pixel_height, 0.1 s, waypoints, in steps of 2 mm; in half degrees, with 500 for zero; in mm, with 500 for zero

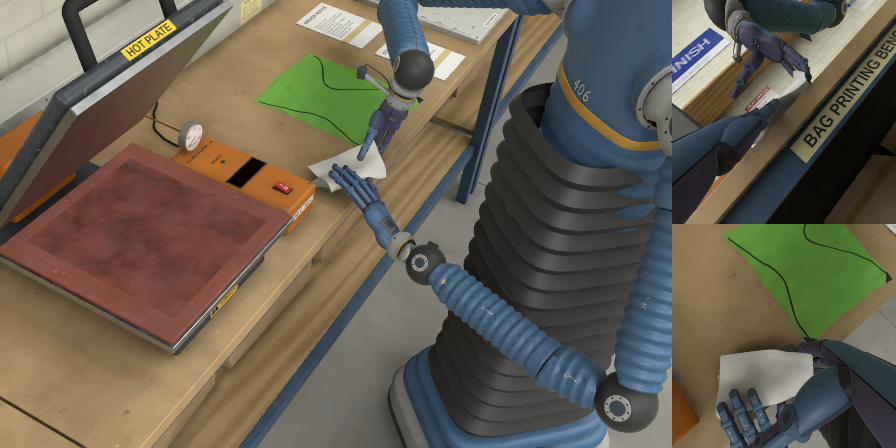R 190 1235 1560, -39 70 -59, 11 67 73, 116, tips 15 -27 139, 23 111 142, 6 112 142, -10 111 137. L 172 1362 1489, -65 57 50, 35 81 -47, 31, tips 62 -120 84, 27 -161 111, 4 -172 117, -18 -163 112. Camera 2157, 7 68 73, 99 -11 0

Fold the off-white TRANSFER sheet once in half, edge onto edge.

R360160457498501501500t500500501i500500500m501506499r494520495 L347220398507500513501t500500500i500500500m501500501r499501502
